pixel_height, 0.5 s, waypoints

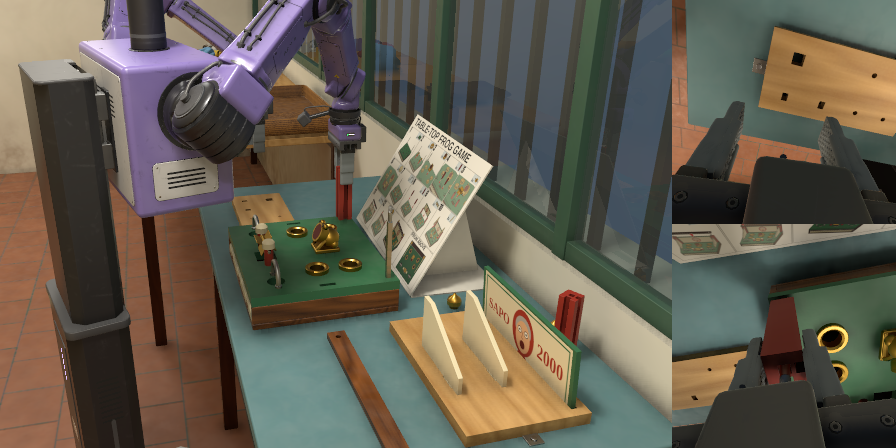R 20 482 1441, 0 100 0, 27 0 -96, 33. L -205 482 1699, 0 100 0, 32 0 -95, 69. Base. Camera 653, 0 38 92, 100 0 0

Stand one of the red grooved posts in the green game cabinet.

R342176169500499500515 L255143171500501500500
